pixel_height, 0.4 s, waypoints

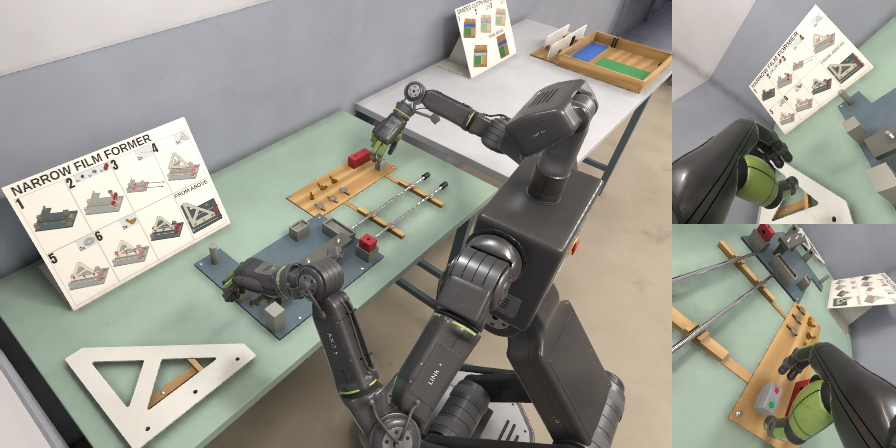R 199 920 1374, -12 99 11, -67 0 -74, 55, tips 15 12 124, 24 82 125, 6 82 125, -10 41 66, -21 39 60. L -144 790 656, -37 93 6, 77 34 -53, 18, tips 15 -30 124, 21 -63 125, 4 -63 126, -12 -64 122, -28 -66 110. Base. Camera 980, 3 67 75, 100 -5 0

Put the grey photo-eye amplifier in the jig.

R381161034500500501499t500500500i500500500m500500500l500500500 L246295190501500499499t500500500i500500500m500499499r500500500l500500500 B500501500
